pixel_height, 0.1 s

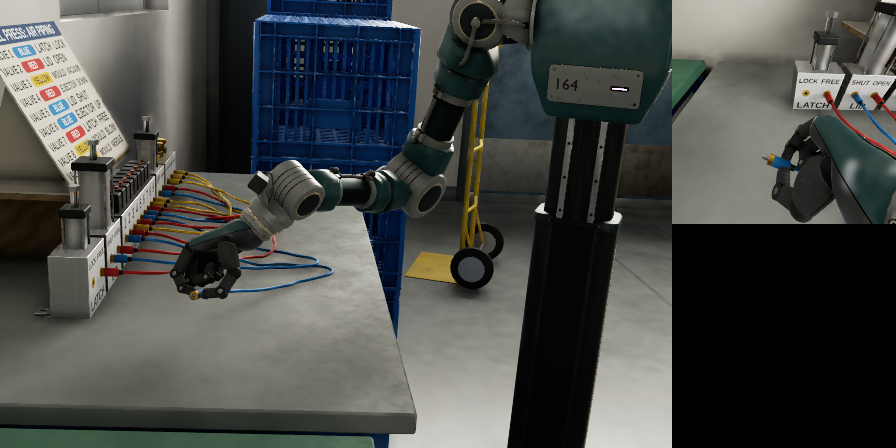R -184 442 1069, -16 85 -50, -95 0 30, 1, tips 17 35 106, 19 57 107, 6 45 63, -10 43 56, -22 42 51. Base. Camera 492, 1 28 96, 100 -5 0

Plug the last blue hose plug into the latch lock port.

R167296057500540502499t505523486i504479485m500500499r500500499l500500500 B500500500
